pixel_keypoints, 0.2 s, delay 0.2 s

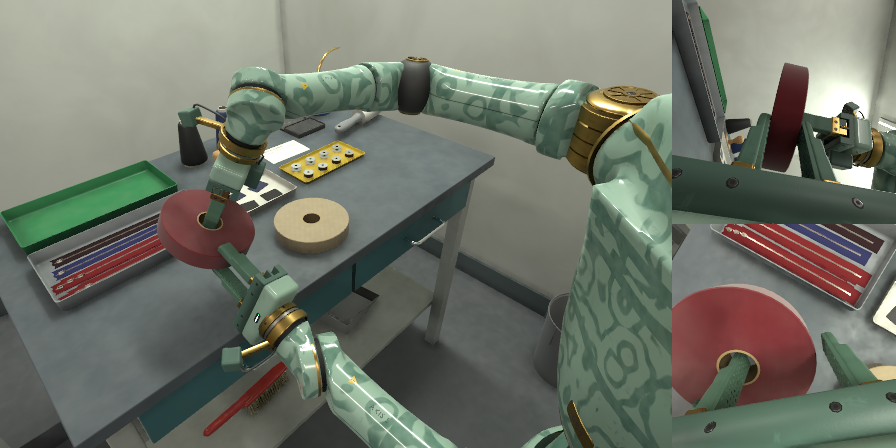R -198 -25 697, -44 69 58, 4 -63 77, 78. L -168 55 634, -69 -64 33, 41 -73 -55, 30. Camera 556, 0 -80 -61

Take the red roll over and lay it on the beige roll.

R402394505375497522385462487 L439638500391546512387560486
